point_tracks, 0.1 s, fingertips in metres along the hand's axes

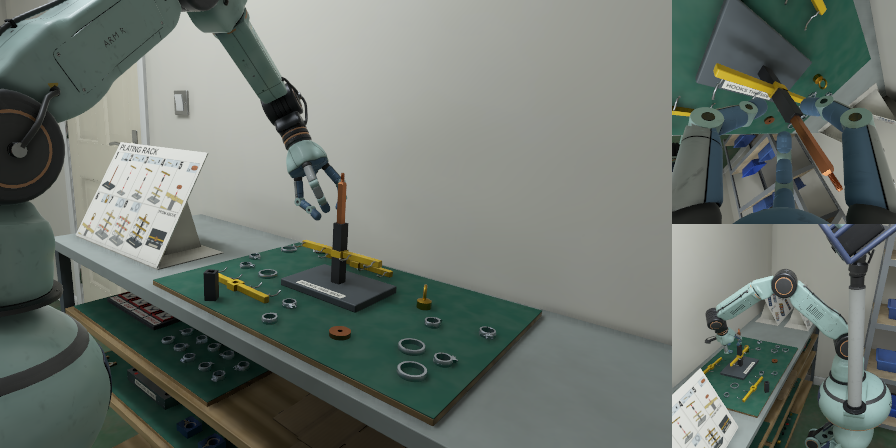R -20 -33 940, 39 91 -16, 73 -41 -54, 41, tips 0 -29 146, 25 14 147, -25 15 147. Base. Camera 356, 4 -97 -23
0: (303.8, 156.6, 0.959)
1: (315.2, 213.3, 0.956)
2: (336.3, 200.7, 0.923)
3 thumb: (0.000, -0.029, 0.146)
4 index: (0.025, 0.014, 0.147)
5 middle: (-0.025, 0.015, 0.147)
base: (0.000, 0.000, 0.000)

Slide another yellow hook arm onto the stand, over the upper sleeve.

0: (310.7, 156.5, 0.988)
1: (314.2, 212.5, 0.988)
2: (339.9, 203.7, 0.972)
